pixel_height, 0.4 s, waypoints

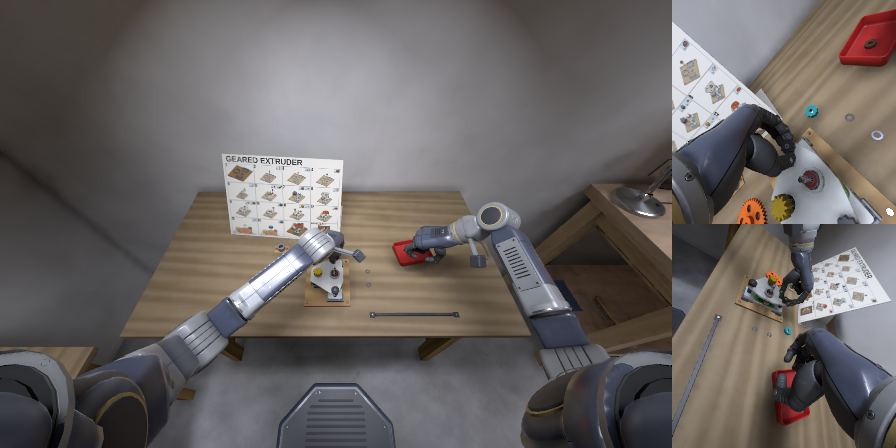R 251 607 370, 0 100 0, -94 0 34, 10, tips 17 29 107, 18 65 108, 6 43 74, -10 40 66, -21 39 60. L -3 662 416, -1 100 -1, -28 -1 -96, 17, tips 15 -29 124, 24 -62 125, 6 -61 125, -10 -40 61, -21 -40 56. Base. Head 0 50. Camera 733, 0 77 64, 100 0 0

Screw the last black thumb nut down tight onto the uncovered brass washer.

R419258127t500500500i500500500m500500500r500500500l501500500 L335255072500590499486t501489497i499507498m500504498r500499496l500500497
